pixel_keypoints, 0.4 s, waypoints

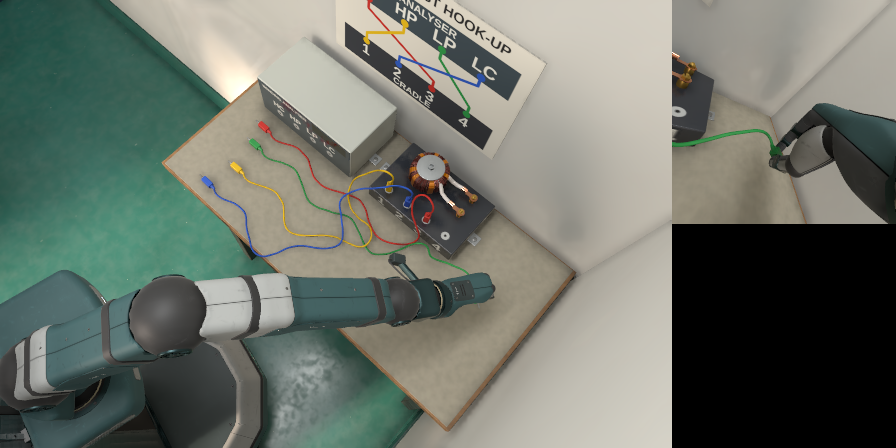R 266 135 1010, 33 28 90, 93 -29 -25, 2, tips 15 34 125, 16 58 126, 7 44 66. Camera 1087, -2 -35 -94

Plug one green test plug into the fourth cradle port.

R624578497627575502635575502t500505498i501495498m500500500
